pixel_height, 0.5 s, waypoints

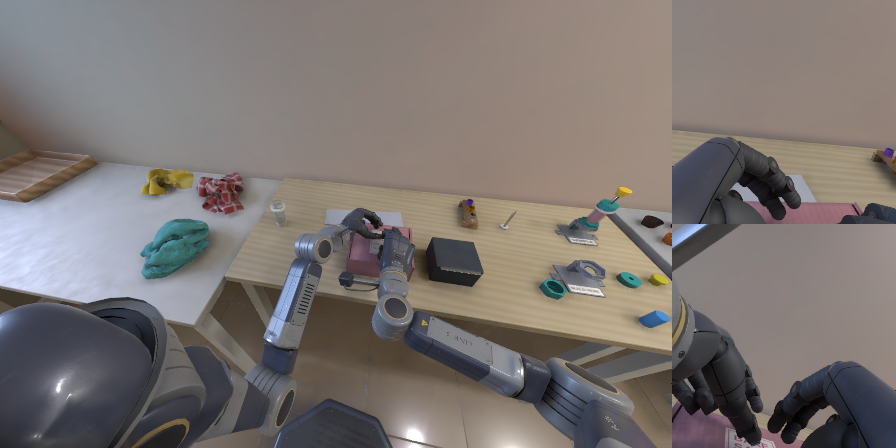R 134 475 408, 2 65 76, 34 -72 61, 15, tips 15 31 125, 23 61 125, 7 61 125, -10 40 66, -22 40 59. L 123 477 463, 79 59 15, 0 25 -97, 20, tips 12 -26 126, 24 -61 125, 5 -62 126, -10 -40 66, -21 -39 60. Base. Camera 578, 0 70 71, 100 0 0

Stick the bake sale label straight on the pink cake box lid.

R400235141500500500499t500500500i500499500m500500500r500500500l500500500 L365218139500500500495t503494499i500500500m500500500r500500500l500500500 B500500500
